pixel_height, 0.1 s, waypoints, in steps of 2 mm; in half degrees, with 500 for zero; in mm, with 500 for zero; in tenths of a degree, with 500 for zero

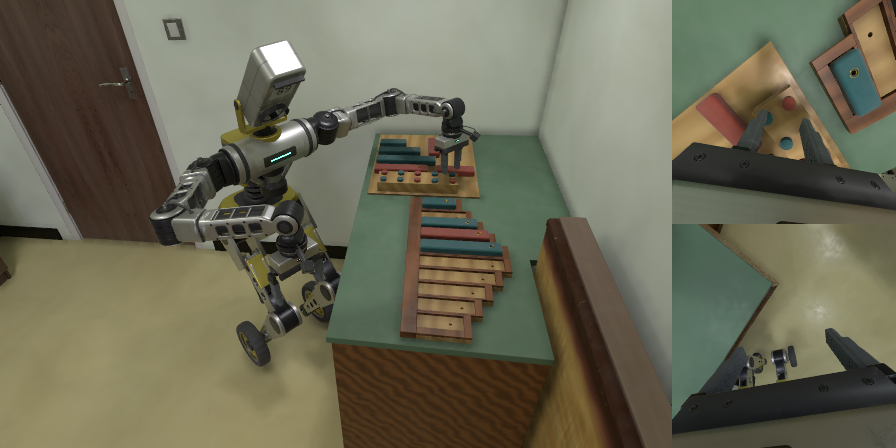R -141 753 763, 0 100 0, -77 0 -64, 110. L 344 778 1333, 5 100 -7, -85 0 -53, 46. Base. Camera 1652, -4 60 80, 100 7 0

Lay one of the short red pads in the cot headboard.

R299287449 L444153437503529501500 B500500500
